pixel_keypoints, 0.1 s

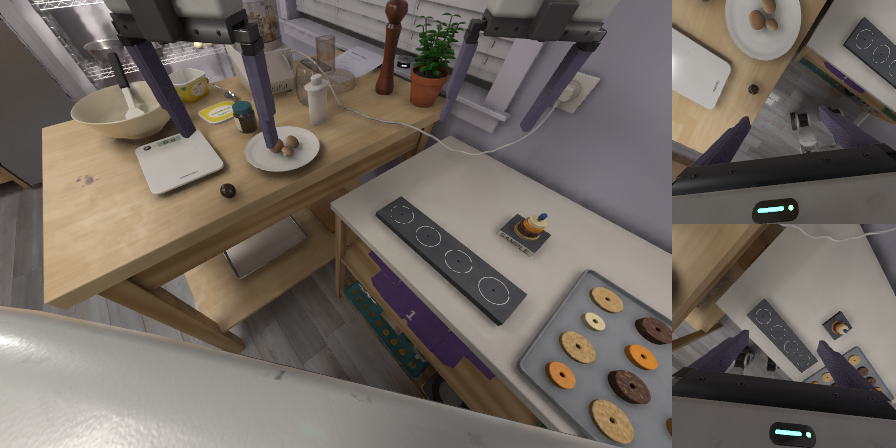R 266 -188 414, 0 60 80, 98 16 -12, 128. L -164 -139 354, 0 60 80, 98 16 -12, 128. Base. Head 11 53. Camera 516, 0 -60 -80

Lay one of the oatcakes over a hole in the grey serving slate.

R692214498605334499693347498 L351214498436370499347354499 B508500473
